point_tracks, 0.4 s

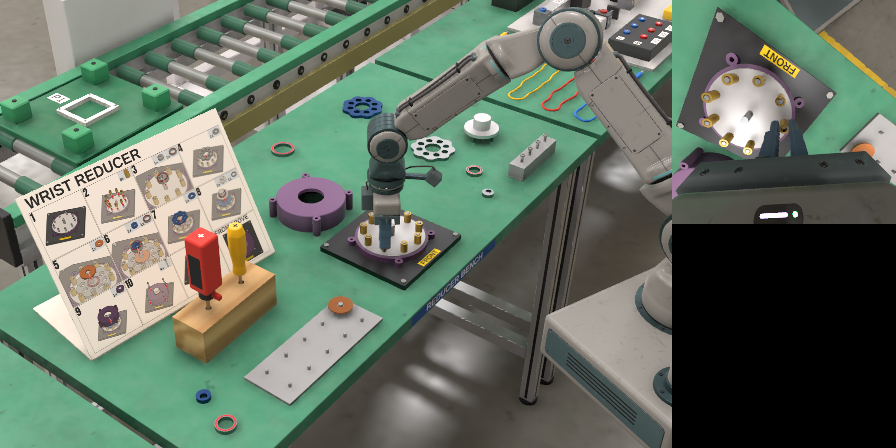R 93 28 1813, 1 81 59, 1 59 -81, 13. Base. Camera 1152, 0 -81 -59
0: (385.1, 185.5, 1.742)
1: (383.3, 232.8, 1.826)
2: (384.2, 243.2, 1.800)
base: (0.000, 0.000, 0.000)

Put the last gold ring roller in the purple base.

0: (384.9, 187.9, 1.746)
1: (383.0, 233.0, 1.835)
2: (384.3, 248.0, 1.797)
